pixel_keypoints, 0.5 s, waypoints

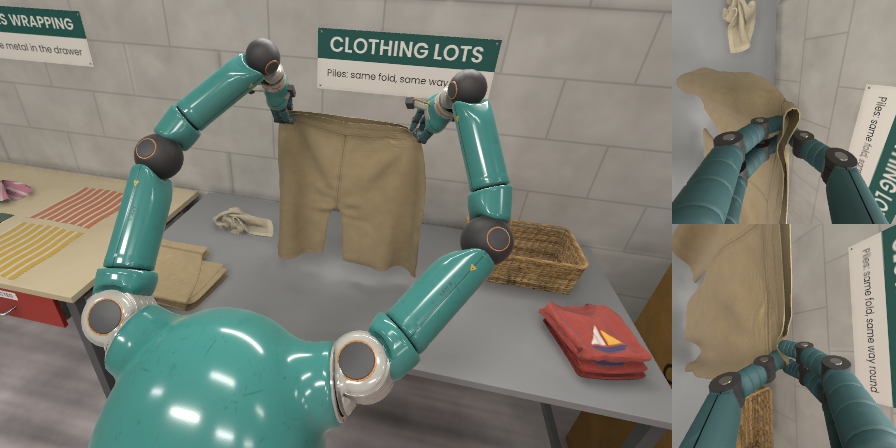R 207 -239 994, -21 11 97, 16 -98 14, 0, tips 0 -6 146, 12 2 147, -12 5 147. L -126 -291 1046, 11 25 96, 18 -96 22, 0, tips 0 7 147, 12 -6 148, -12 -5 148. Base. Camera 828, 4 -85 -52

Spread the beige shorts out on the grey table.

R603331499581365499582354499t500527483i500478488m500480489 L440297500452331500450341500t500470481i500524487m500523488 B499496500
